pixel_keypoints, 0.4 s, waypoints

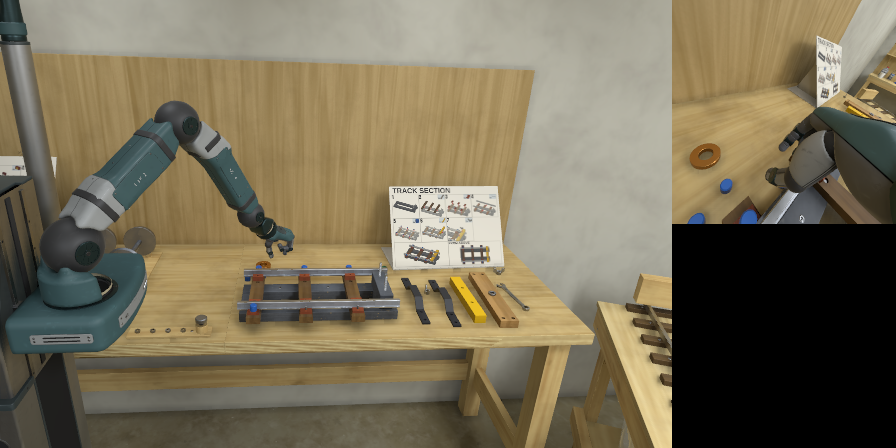R -185 94 1553, -19 73 66, 88 -17 44, 18, tips 15 24 124, 15 70 126, 6 43 74. Base. Camera 781, 4 -93 -37

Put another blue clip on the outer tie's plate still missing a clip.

R425506519414554504427548512t500500500i500500500m500500500 B500500500
